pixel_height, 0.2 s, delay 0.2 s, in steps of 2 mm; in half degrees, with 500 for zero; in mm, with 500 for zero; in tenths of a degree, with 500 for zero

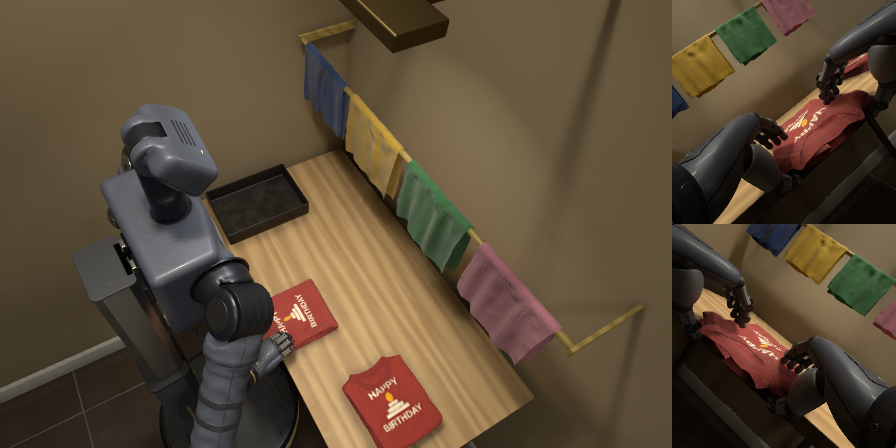R -110 1429 585, 40 78 48, 51 -62 59, 56, tips 15 11 125, 21 82 126, 4 82 125, -12 80 122, -27 82 109. L -177 1428 707, 62 78 10, -77 63 -13, 56, tips 15 -10 125, 21 -82 126, 4 -81 126, -12 -80 121, -28 -82 109. Base. Camera 2248, 3 81 59, 100 -4 0

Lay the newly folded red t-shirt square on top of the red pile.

R278346411488500511487t500506500i500493500m500492500r500493500l500494500 L259308411498500516486t500493500i500508500m500508500r500507500l500506500 B500500500
